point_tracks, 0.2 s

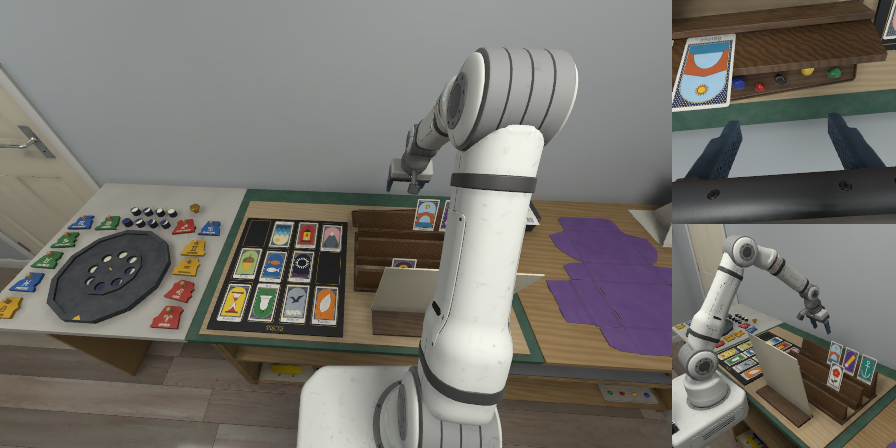R 209 -112 860, 1 38 93, -100 -5 3, 79. Base. Head 0 48. Camera 803, 0 -67 -74
0: (411.8, 164.9, 0.749)
1: (418.1, 187.7, 0.859)
2: (386.3, 186.1, 0.862)
base: (0.000, 0.000, 0.000)
head: (-0.001, 0.838)

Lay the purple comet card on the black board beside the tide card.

0: (436.4, 166.5, 0.728)
1: (439.5, 186.2, 0.841)
2: (406.9, 184.7, 0.845)
head: (0.001, 0.836)
